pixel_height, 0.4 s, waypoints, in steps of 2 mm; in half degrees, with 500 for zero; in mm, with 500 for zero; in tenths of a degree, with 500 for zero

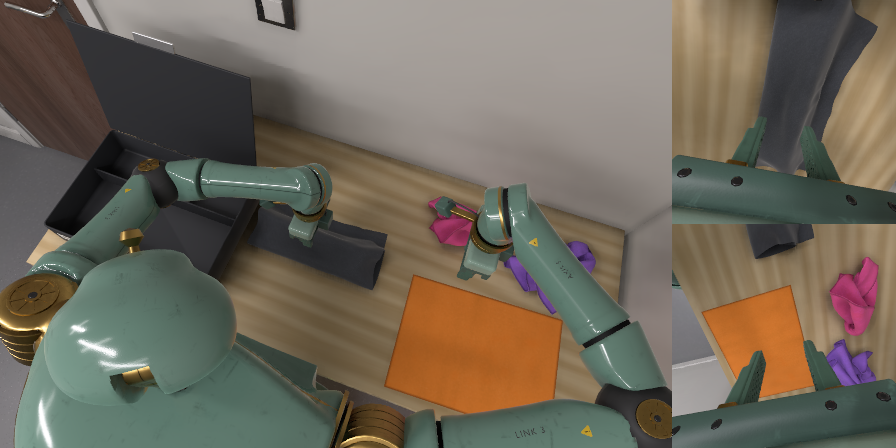R 259 781 283, 0 100 1, 35 0 94, 47. L -36 919 398, 1 100 0, 36 -1 93, 42. Base. Camera 1838, 2 91 41, 100 -2 0

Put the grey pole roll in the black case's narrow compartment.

R436255512500500500524 L296225459500500500521 B500500500
